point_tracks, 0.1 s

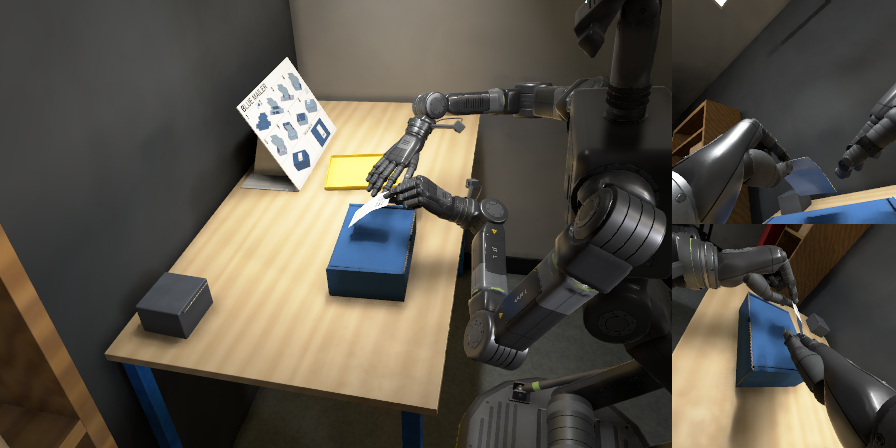R 170 -86 1409, -3 89 46, -68 32 -66, 30, tips 56 103 74, 27 144 97, 4 153 102, -18 144 98, -40 122 86. L 122 -59 1249, -91 17 37, 39 66 64, 0, tips 15 -43 123, 17 -51 125, 6 -45 63, -10 -43 56, -22 -42 51. Base. Camera 1649, -9 -82 -57
0: (406.3, 144.3, 1.354)
1: (407.9, 186.5, 1.425)
2: (396.1, 192.0, 1.392)
3: (0.056, 0.103, 0.074)
4: (0.027, 0.144, 0.097)
5: (0.004, 0.153, 0.102)
6: (-0.018, 0.144, 0.098)
7: (-0.040, 0.122, 0.086)
10: (441.4, 186.3, 1.205)
11: (390.4, 199.8, 1.256)
12: (387.5, 193.7, 1.243)
13: (0.015, -0.043, 0.123)
14: (0.017, -0.051, 0.125)
15: (0.006, -0.045, 0.063)
16: (-0.010, -0.043, 0.056)
17: (-0.022, -0.042, 0.051)
base: (0.000, 0.000, 0.000)

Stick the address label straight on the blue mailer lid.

0: (406.2, 144.3, 1.353)
1: (407.8, 186.6, 1.425)
2: (396.0, 192.1, 1.392)
3: (0.056, 0.104, 0.074)
4: (0.026, 0.143, 0.097)
10: (441.2, 191.6, 1.211)
11: (389.9, 203.6, 1.260)
12: (387.3, 197.5, 1.247)
13: (0.021, -0.070, 0.109)
14: (0.023, -0.020, 0.108)
16: (-0.010, -0.043, 0.055)
17: (-0.021, -0.041, 0.052)
